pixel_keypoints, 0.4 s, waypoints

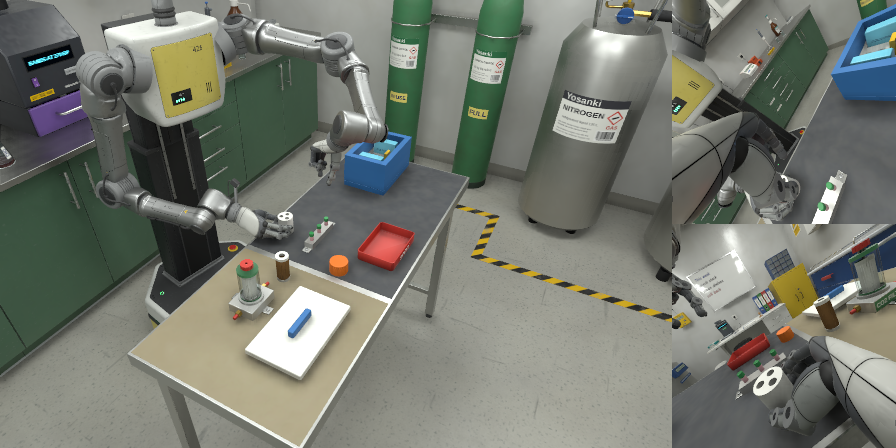R -166 3 1506, 82 11 57, 43 55 -72, 41, tips 14 20 134, 26 77 136, 6 77 135, -11 47 60. L -33 -143 1414, -12 83 55, 53 52 -67, 22, tips 14 -24 134, 17 -77 135, 6 -48 81, -11 -43 72. Base. Camera 937, 0 -80 -60

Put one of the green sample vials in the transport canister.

R414494500446494497450506504t502538488i498480495m500482494r500500500 L484402506486464490471456484t500500500i500499500m500500500r500500499 B500500500
